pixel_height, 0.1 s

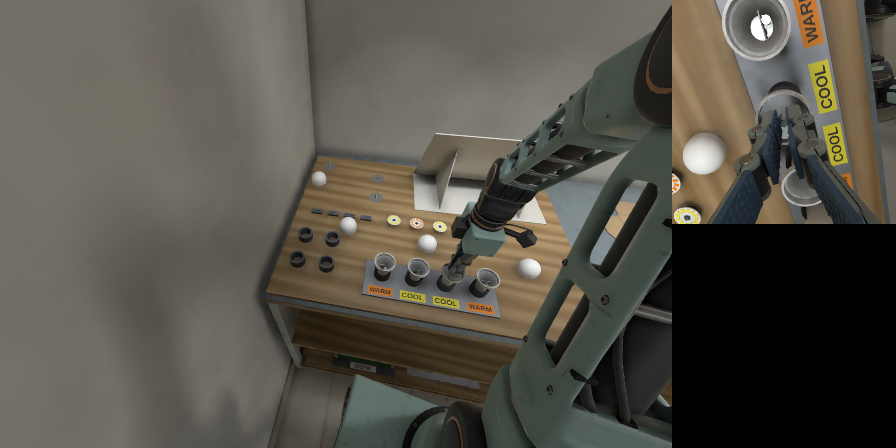R 294 587 351, -1 100 0, -20 0 -98, 8. Base. Camera 693, 0 77 64, 100 0 0

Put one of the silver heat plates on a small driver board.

R454267106500500500515 B500500500
